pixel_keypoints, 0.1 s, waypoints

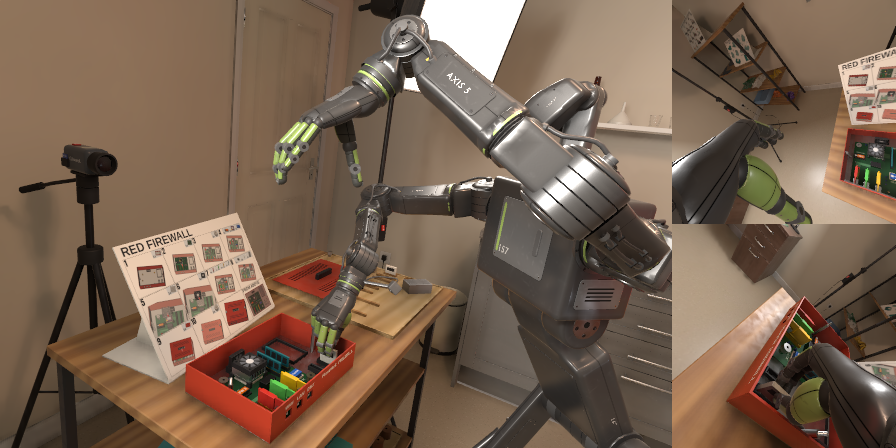R -16 290 955, -22 94 27, -47 14 -87, 2, tips 15 39 123, 22 56 124, 7 55 125, -10 43 56, -22 42 51. L -24 -71 619, -11 96 25, 97 4 25, 96, tips 15 12 123, 21 -106 124, 4 -106 125, -13 -107 122, -28 -104 102. Base. Camera 568, 11 -96 -25

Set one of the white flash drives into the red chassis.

R504614500494682496491685503t505533482i498484492m498482490r500500500l501500500 L491305500520433500445425500 B500500500
